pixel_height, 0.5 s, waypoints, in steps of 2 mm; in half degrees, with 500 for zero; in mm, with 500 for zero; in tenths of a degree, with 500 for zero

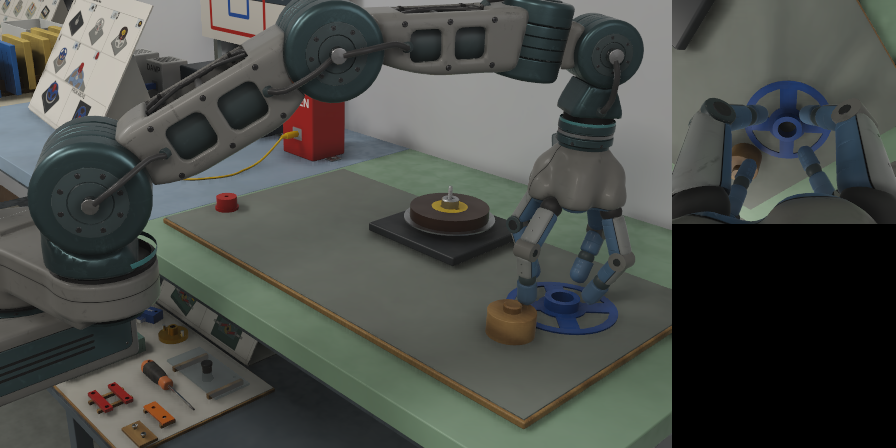R 263 411 837, -5 100 -3, 67 1 -74, 59, tips 0 -39 157, 38 0 158, 0 39 158, -66 0 155. Base. Camera 1308, 0 38 92, 100 0 0

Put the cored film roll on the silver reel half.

R562291441503503495469t500508498i489500496m500489496r531500501 B500500501
